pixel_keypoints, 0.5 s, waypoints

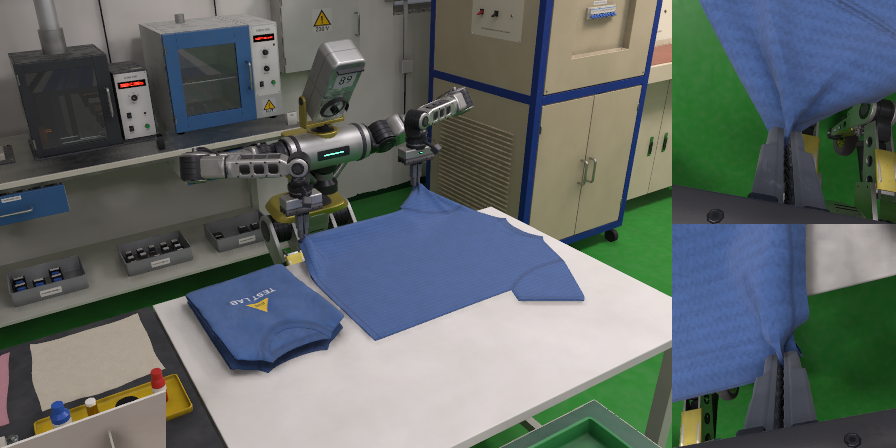R -95 27 1776, 3 90 43, -88 23 -42, 3. L 261 -140 2052, 3 90 44, -88 23 -42, 4. Base. Camera 854, -3 -90 -43

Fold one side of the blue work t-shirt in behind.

R465454497469510497464512499 L579379494577431496581430494 B500500500
